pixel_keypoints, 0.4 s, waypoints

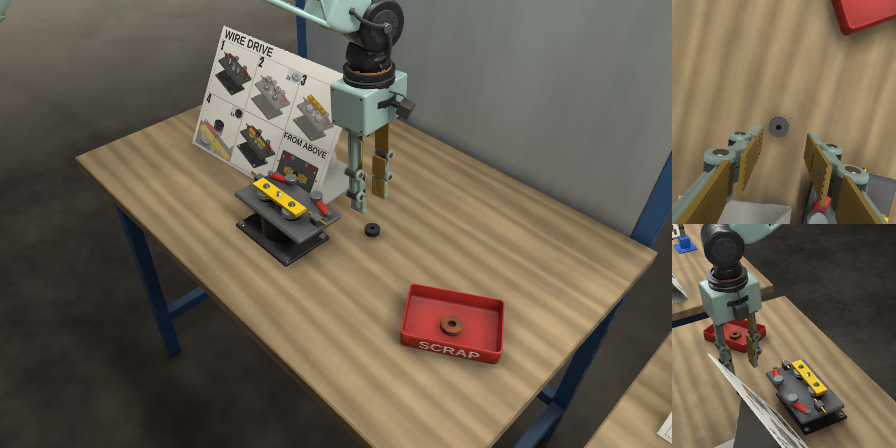R 66 -61 1102, 4 79 61, -67 48 -57, 52. Camera 802, 0 -74 -67

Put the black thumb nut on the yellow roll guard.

R539402517547463521525488523
